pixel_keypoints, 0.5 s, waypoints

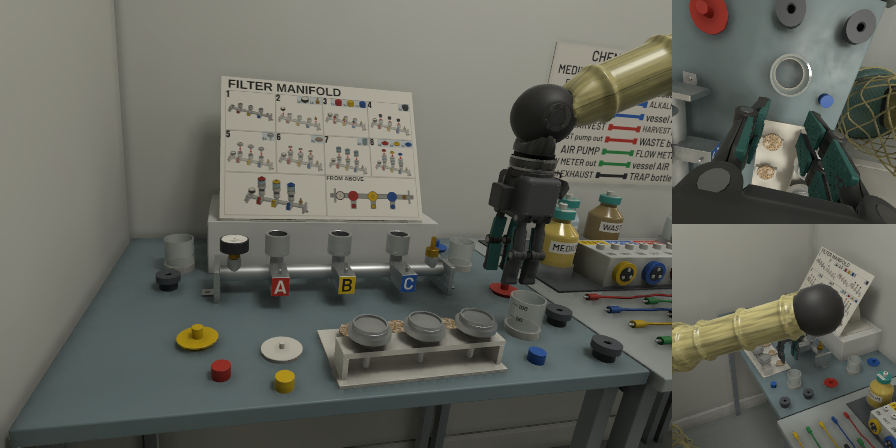R 274 66 675, -9 95 29, 16 30 -94, 43. Camera 362, 8 -95 -29

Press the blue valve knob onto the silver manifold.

R722489423679596406725614451
